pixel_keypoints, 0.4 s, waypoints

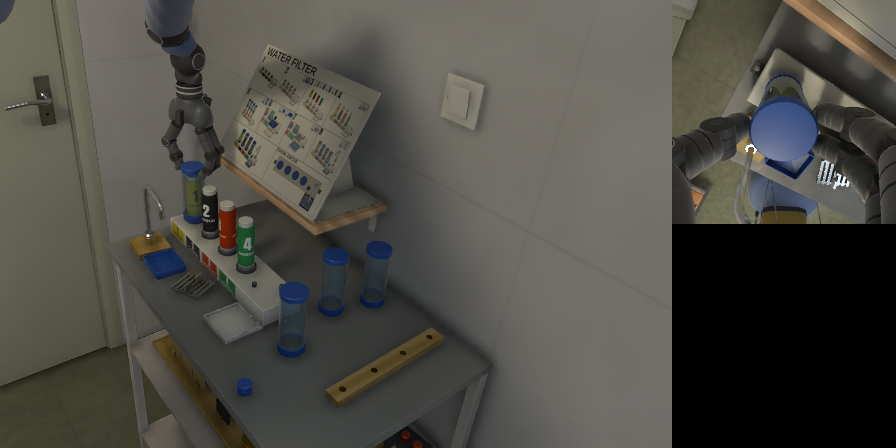R -352 -143 1397, -9 86 50, 92 27 -30, 53, tips 0 -40 177, 15 36 178, -15 37 178. Base. Camera 814, 8 -86 -51

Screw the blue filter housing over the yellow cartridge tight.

R355343500348408498367416502t500516496i500488497m500488497 B500500500
